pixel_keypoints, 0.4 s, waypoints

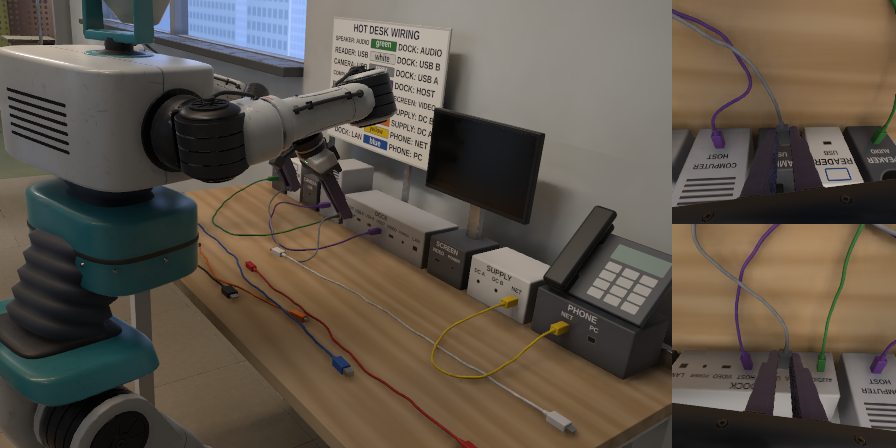R 17 -30 1414, 40 77 49, -40 -33 85, 16. L -113 -102 1594, 29 72 63, -71 -28 64, 16. Base. Camera 1284, 6 -94 -34

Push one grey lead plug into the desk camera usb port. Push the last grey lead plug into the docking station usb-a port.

R489429510511492522505488511 L440395514457449507461452512
